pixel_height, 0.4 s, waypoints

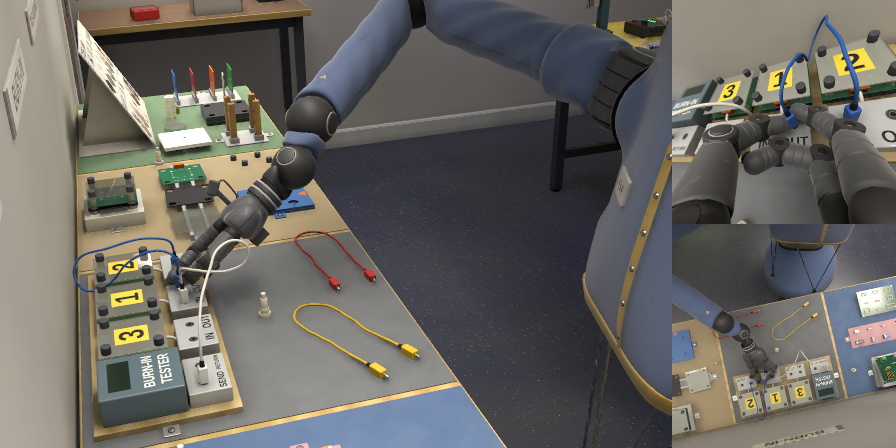R -277 664 1219, -70 56 -44, -26 38 89, 0, tips 0 -6 166, 15 17 179, -15 -25 119. Base. Camera 720, -2 42 91, 100 4 0

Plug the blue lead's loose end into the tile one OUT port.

R184277057t500518493i500476489m500500499 B500500500
